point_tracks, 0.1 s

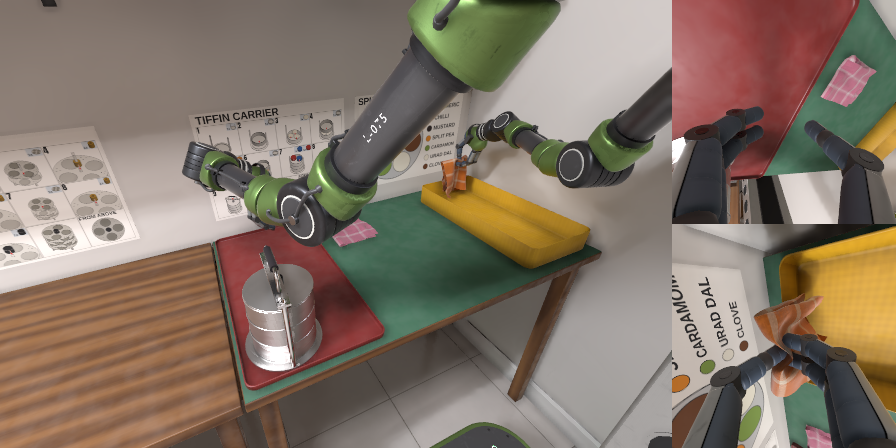R 471 -239 1188, -16 53 83, 37 82 -44, 0, tips 0 -5 143, 12 7 145, -12 7 145. L -158 -20 838, 37 71 59, 65 -66 38, 45, tips 0 32 146, 12 -30 147, -12 -30 147. Base. Camera 570, -4 -86 -50
0: (476.4, 136.1, 1.087)
1: (457.8, 158.1, 1.192)
2: (460.7, 162.0, 1.183)
3: (0.000, -0.005, 0.143)
4: (0.012, 0.007, 0.145)
5: (-0.012, 0.007, 0.145)
10: (252.2, 180.0, 0.767)
11: (284.6, 207.8, 0.851)
12: (267.2, 223.6, 0.826)
13: (0.000, 0.032, 0.146)
14: (0.012, -0.030, 0.147)
15: (-0.012, -0.030, 0.147)
base: (0.000, 0.000, 0.000)

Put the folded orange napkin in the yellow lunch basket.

0: (476.8, 138.0, 1.086)
1: (457.4, 158.4, 1.193)
2: (460.1, 162.4, 1.185)
3: (0.000, 0.009, 0.135)
4: (0.012, -0.005, 0.140)
5: (-0.012, -0.005, 0.139)
10: (252.2, 180.0, 0.767)
11: (284.6, 207.8, 0.851)
12: (267.1, 223.6, 0.826)
15: (-0.012, -0.031, 0.147)
